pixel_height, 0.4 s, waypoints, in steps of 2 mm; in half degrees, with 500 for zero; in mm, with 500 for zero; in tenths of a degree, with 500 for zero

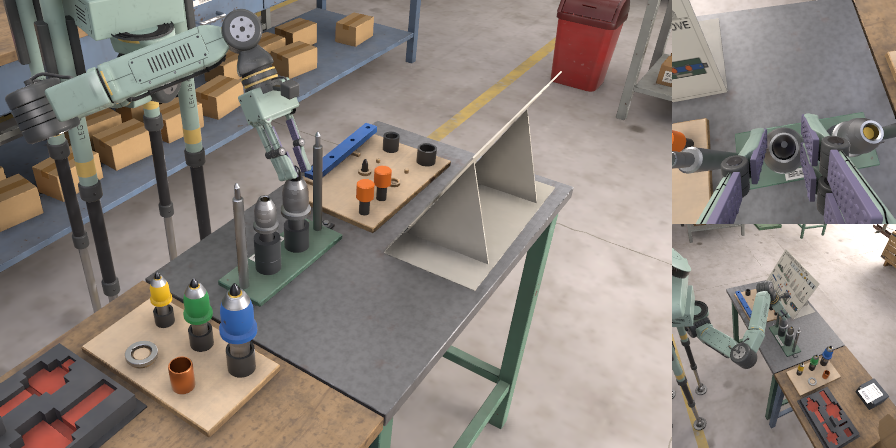R -62 645 1067, 37 84 -39, -72 0 -70, 29. Base. Camera 1633, 1 59 81, 100 -2 0

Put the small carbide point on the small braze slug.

R290148507500498500500
